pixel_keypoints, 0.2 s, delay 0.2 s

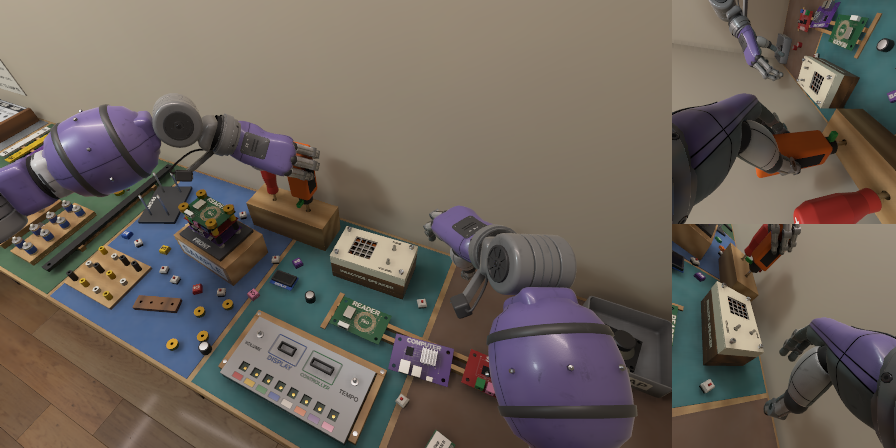R 192 48 635, 22 39 89, -45 -77 45, 68, tips 15 5 124, 24 88 126, 6 88 126, -10 40 66. L -74 -105 707, 38 2 92, -88 -31 37, 36, tips 17 -24 128, 22 -76 129, 3 -75 131, -17 -73 125. Base. Camera 630, -7 -67 -74

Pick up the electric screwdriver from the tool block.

R628492469622574483595497478t500496500i500505500m500504500r500500500 L418369457447388460466396467t497460487i500513499m501514497r503515496 B500500500
